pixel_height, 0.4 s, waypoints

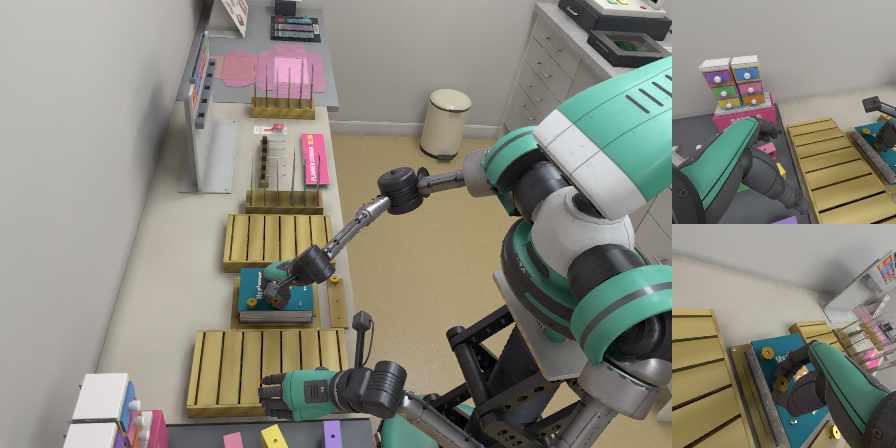R -58 964 823, -1 100 -1, -69 0 72, 16, tips 15 31 124, 24 61 126, 6 62 125, -10 41 57, -21 41 52. L 6 830 526, -10 83 55, 99 1 16, 96, tips 15 12 123, 21 -106 124, 4 -106 125, -13 -107 122, -28 -104 102. Base. Camera 1001, 6 65 75, 100 -9 0

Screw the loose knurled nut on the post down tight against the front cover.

R275300038501518499505t500498500i500503500m500503500r500500500l500499501 L298381171 B500500500
